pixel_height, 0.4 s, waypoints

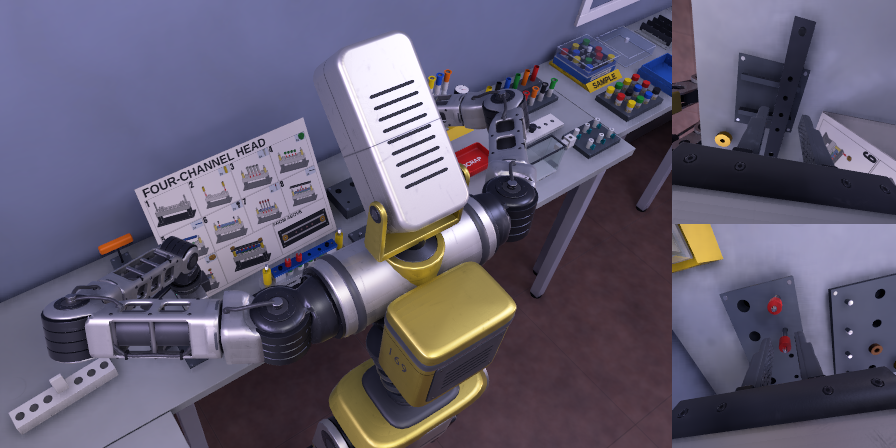R 144 1139 1137, 0 100 0, 56 0 -83, 27. L -268 1148 715, 0 100 0, -56 0 83, 38. Base. Camera 1216, 2 76 65, 100 -3 0

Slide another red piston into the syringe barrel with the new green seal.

R377175078500500500473 L193314068 B500500500
